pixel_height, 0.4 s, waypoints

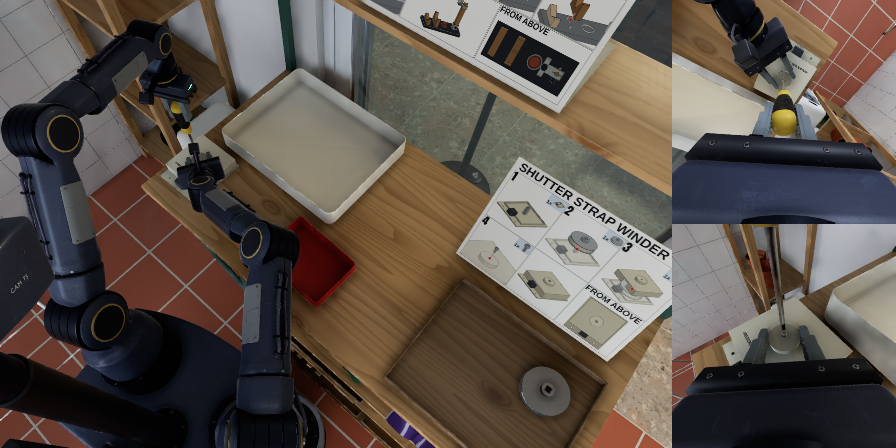R -379 1105 793, -29 50 82, 94 0 33, 44. L -380 924 798, 0 100 0, -96 0 29, 28. Base. Camera 1157, 0 88 47, 100 0 0

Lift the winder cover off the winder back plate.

R198158052500500500490 L179113232500610500472 B500500500
